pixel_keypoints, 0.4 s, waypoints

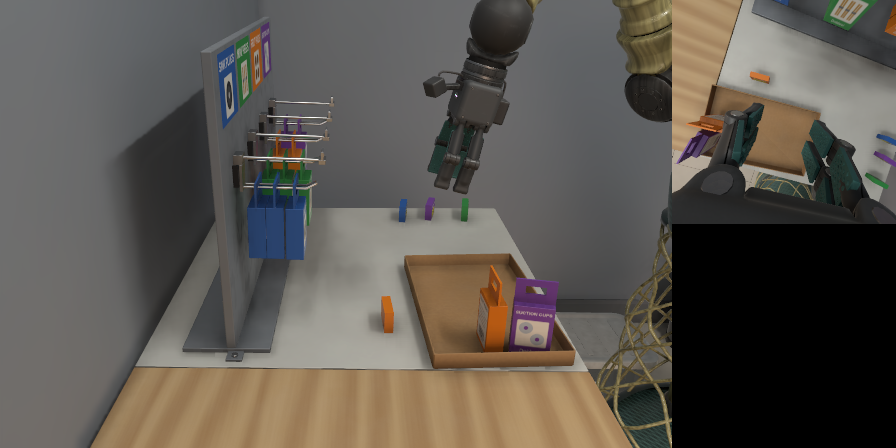R 177 -80 964, -25 89 38, 0 -40 92, 62. Camera 522, -1 -92 -38

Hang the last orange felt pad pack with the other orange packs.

R704399366680539365664503376
